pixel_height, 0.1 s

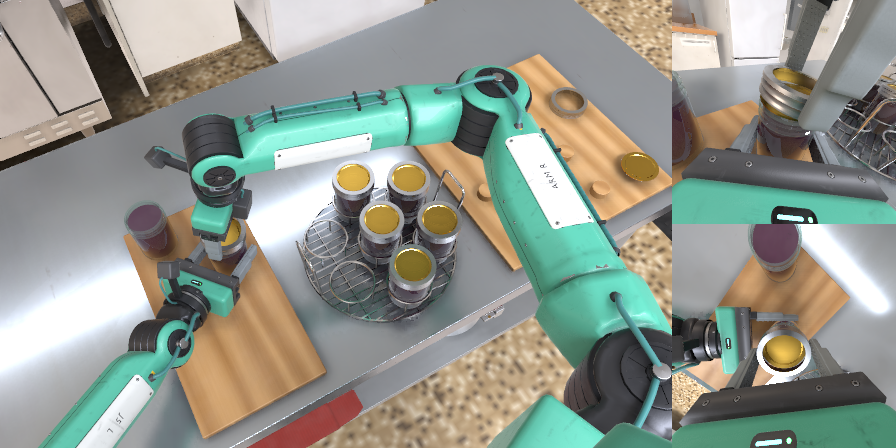R -196 757 445, -14 99 2, 18 1 98, 73. L -196 827 456, 36 24 90, 93 0 -37, 65. Base. Camera 882, -2 86 52, 100 2 0

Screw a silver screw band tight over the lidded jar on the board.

R221231123500500498487 L230245055500500500485 B500500500
